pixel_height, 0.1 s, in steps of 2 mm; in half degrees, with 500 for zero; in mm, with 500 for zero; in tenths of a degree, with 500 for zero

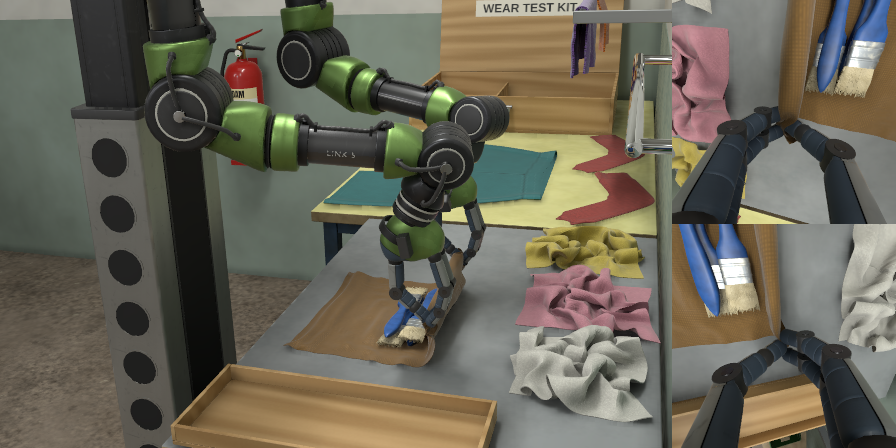R 107 523 1068, 19 98 -7, 93 -20 -32, 0, tips 0 -6 145, 12 4 147, -12 4 147. L 187 528 1298, 18 98 -6, -93 19 32, 0, tips 0 6 146, 12 -4 147, -12 -6 147. Base. Camera 1405, -2 34 94, 100 5 0

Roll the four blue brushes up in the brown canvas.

R414310441500500500500t500522487i500481490m500481490 L450252438500500500500t500476486i500518490m500519490 B500500500
